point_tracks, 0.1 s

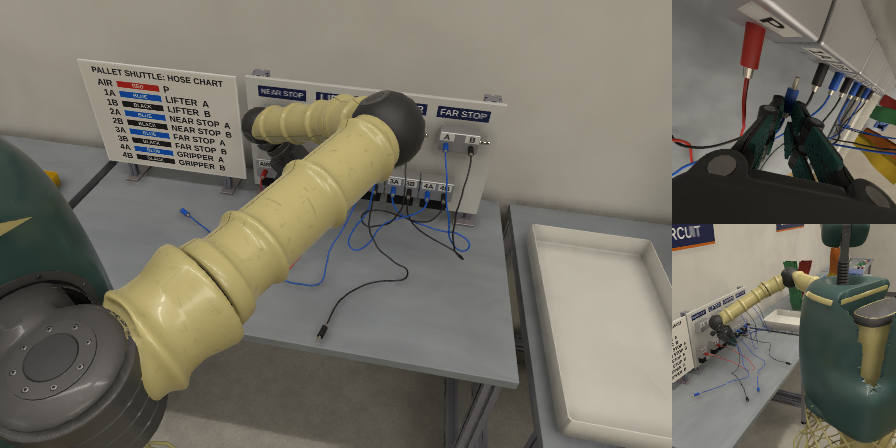R -44 -81 1253, 59 65 48, 80 -35 -49, 13. Base. Camera 1665, 3 -76 -65
0: (288.7, 158.3, 1.195)
1: (313.3, 193.9, 1.261)
2: (323.1, 189.1, 1.245)
base: (0.000, 0.000, 0.000)

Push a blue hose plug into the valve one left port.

0: (288.8, 157.9, 1.196)
1: (315.2, 192.5, 1.259)
2: (321.2, 189.6, 1.250)
